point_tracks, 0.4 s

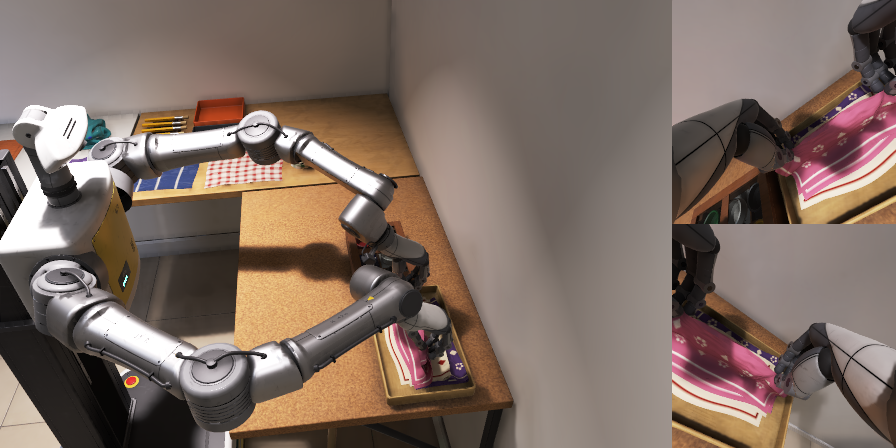R 189 256 1149, 5 78 62, 99 -10 4, 0, tips 18 46 132, 25 61 134, 6 62 134, -11 59 131. L 173 146 1283, 6 78 62, -99 10 -3, 0, tips 18 -47 133, 25 -60 135, 6 -58 134, -11 -54 131. Base. Camera 1805, -4 -78 -63
0: (427.7, 305.4, 1.074)
1: (420.1, 344.9, 1.149)
2: (429.5, 343.9, 1.149)
3: (0.018, 0.046, 0.132)
4: (0.025, 0.061, 0.134)
5: (0.006, 0.062, 0.134)
6: (-0.011, 0.059, 0.131)
10: (409.9, 246.7, 1.208)
11: (404.1, 285.5, 1.283)
12: (412.5, 284.7, 1.283)
13: (0.018, -0.047, 0.133)
14: (0.025, -0.060, 0.135)
15: (0.006, -0.058, 0.134)
16: (-0.011, -0.054, 0.131)
base: (0.000, 0.000, 0.000)

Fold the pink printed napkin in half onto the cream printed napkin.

0: (433.9, 308.8, 1.083)
1: (425.9, 347.8, 1.157)
2: (435.2, 346.8, 1.158)
3: (0.018, 0.049, 0.131)
4: (0.024, 0.058, 0.133)
5: (0.006, 0.061, 0.134)
10: (414.8, 250.7, 1.217)
11: (408.7, 289.0, 1.292)
12: (417.0, 288.1, 1.292)
13: (0.018, -0.053, 0.131)
14: (0.024, -0.054, 0.133)
15: (0.006, -0.056, 0.134)
